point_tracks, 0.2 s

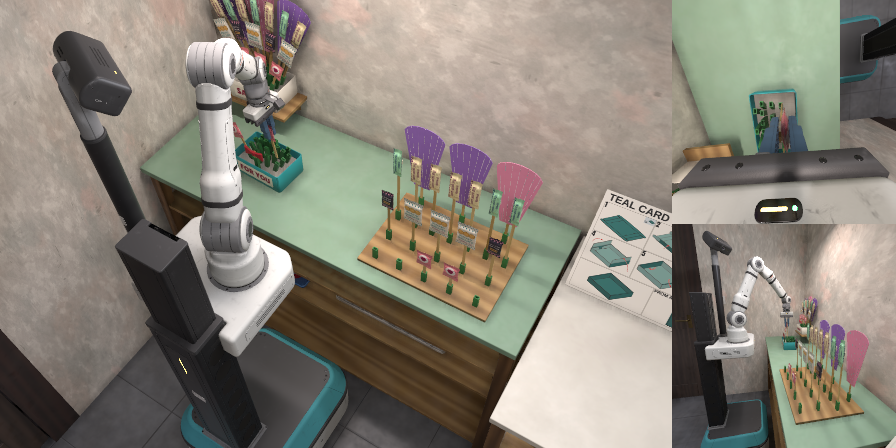R -199 -274 1946, 15 66 74, -59 66 -47, 13. Base. Camera 1566, -5 -62 -78
0: (259.2, 100.1, 1.858)
1: (272.1, 128.7, 1.954)
2: (265.2, 135.1, 1.939)
base: (0.000, 0.000, 0.000)

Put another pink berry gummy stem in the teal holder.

0: (246.1, 92.2, 1.886)
1: (259.2, 121.4, 1.980)
2: (253.0, 126.9, 1.967)
